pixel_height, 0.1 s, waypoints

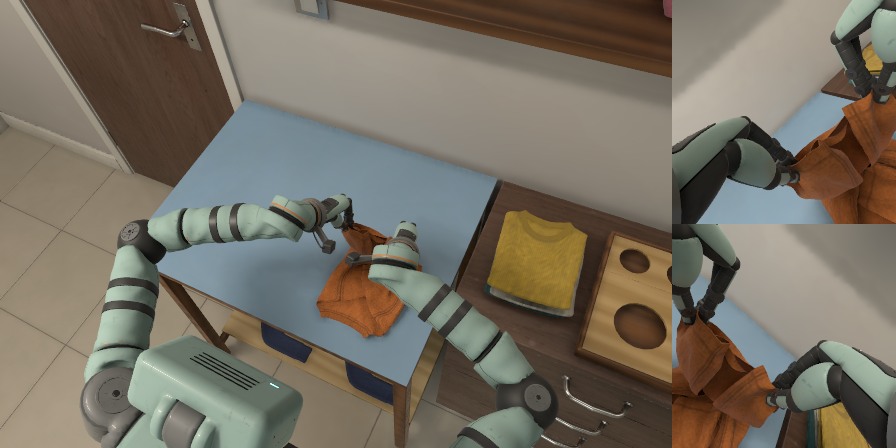R 39 956 564, -6 98 21, 43 -16 89, 0, tips 13 32 106, 18 43 106, 4 39 106. L -68 957 627, 20 98 5, -54 16 -82, 0, tips 10 -33 105, 18 -41 105, 3 -43 106. Base. Camera 1125, -8 83 55, 100 10 0

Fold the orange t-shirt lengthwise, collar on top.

R401246167499500500500t501513496i499490497m500495497 L348223166499500501500t503487496i499509496m500503499 B500500500
